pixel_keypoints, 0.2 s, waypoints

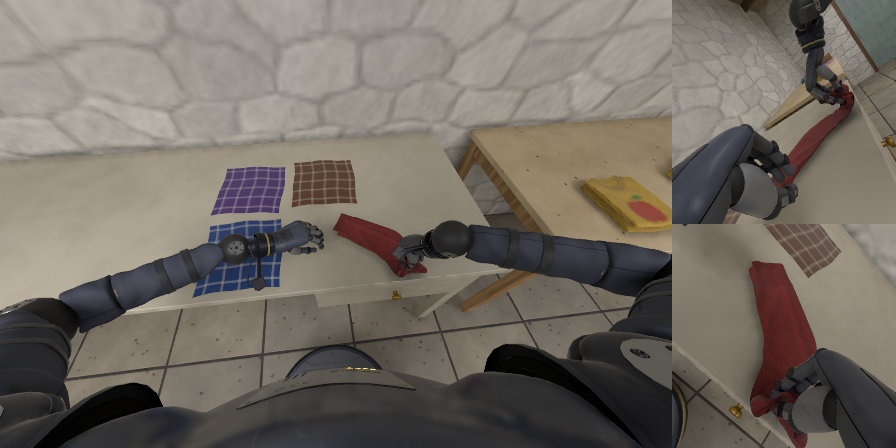R 207 121 647, 8 78 63, -23 -60 77, 0, tips 13 44 124, 24 55 126, 3 58 126, -12 49 122, -28 51 109. L -57 68 655, 48 31 82, -77 60 23, 8, tips 15 -35 124, 21 -58 125, 4 -58 125, -12 -59 122, -28 -61 109. Base. Head -5 55. Camera 1453, 0 -57 -82

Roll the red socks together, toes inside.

R571506533571561507568555509t507533482i495480491m502488495r500501500l500500500 L453517500t500500500m500500500l500500500 B500500500
